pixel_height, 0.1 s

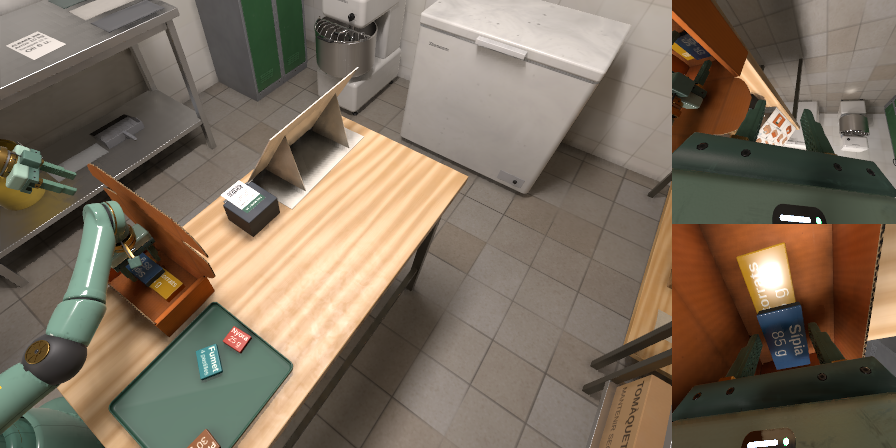R -509 852 477, -1 100 0, -58 0 -81, 65. L -691 707 644, 57 78 25, -40 0 92, 50. Base. Camera 911, 0 81 59, 100 0 0

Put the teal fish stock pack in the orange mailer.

R138259106500500500500 L068182205 B500500500
